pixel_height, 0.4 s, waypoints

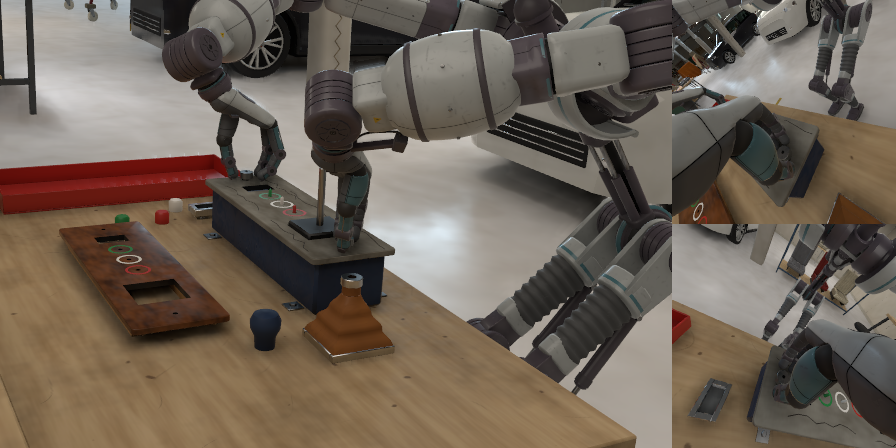R -144 484 1791, -2 100 1, 95 1 32, 32, tips 22 32 153, 29 84 155, 5 85 154. L 46 484 1431, -2 100 0, -15 0 -99, 33, tips 21 -31 153, 30 -84 154, 6 -85 154. Base. Camera 606, 2 31 95, 100 -6 0

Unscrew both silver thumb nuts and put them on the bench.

R246168122498601500499t500499500m500500500 L345234122498601498501t499500500i500499500m500500500 B500500500
